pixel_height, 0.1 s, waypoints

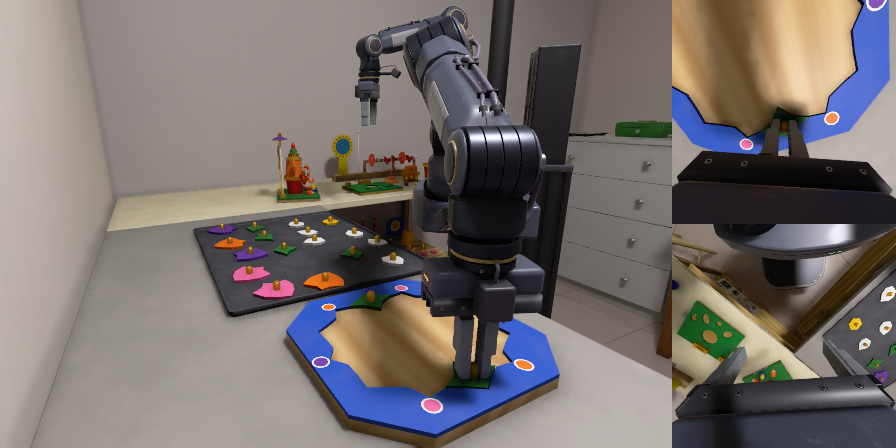R 108 23 1301, 0 100 0, -30 0 -95, 110. L 147 269 369, 0 100 0, 100 0 5, 11. Base. Camera 304, -1 27 96, 100 2 0

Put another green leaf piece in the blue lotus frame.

R368121281500500500500 L472363035500501500517 B500500500
